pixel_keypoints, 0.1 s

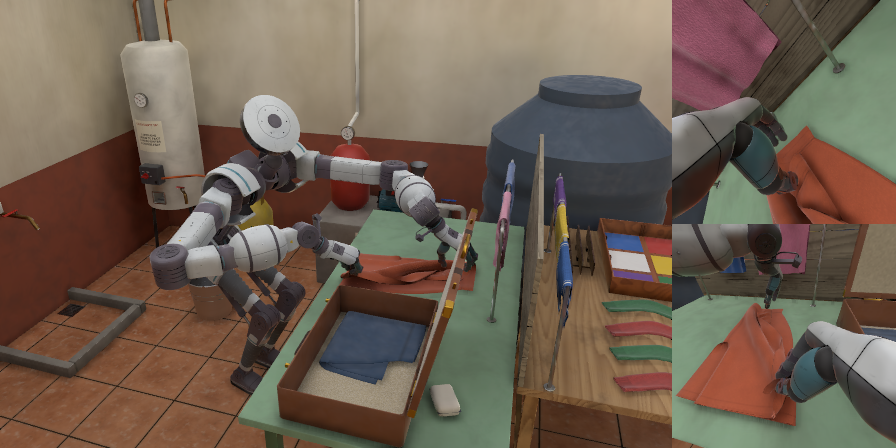R 56 158 2013, 22 54 81, 92 15 -35, 0, tips 20 45 154, 29 63 155, 6 65 153. L 439 150 2024, 12 75 65, -95 -11 30, 60, tips 21 -17 153, 29 -98 154, 6 -98 155. Base. Camera 1114, -2 -90 -44

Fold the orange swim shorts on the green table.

R508538500512562500517564500t505533487i500477490m501492496 L617519508604555505629560504t500500500i500500500m500500500 B500500500
